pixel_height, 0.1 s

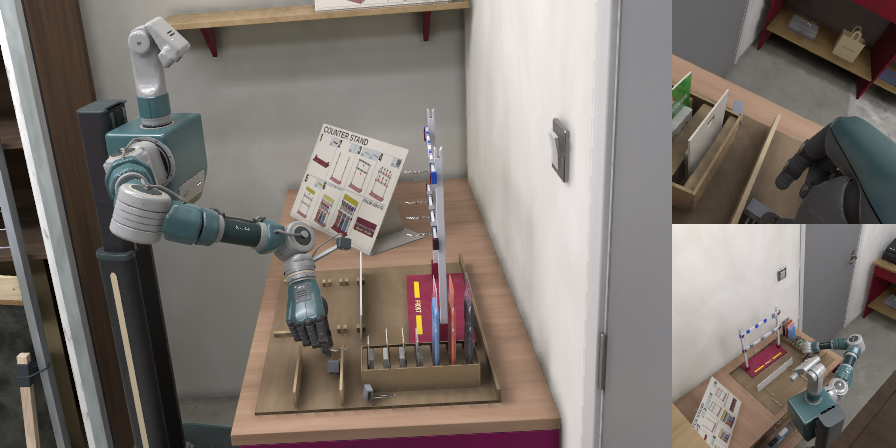R -80 830 1469, 25 97 -2, -6 -1 -100, 11, tips 15 29 124, 15 65 125, 6 44 75, -10 40 66, -22 39 59. Base. Camera 903, -3 36 93, 100 8 0

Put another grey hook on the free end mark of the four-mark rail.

R328347068500502500499t500500500i500500500m501500500r500500500l500500500 B500500500
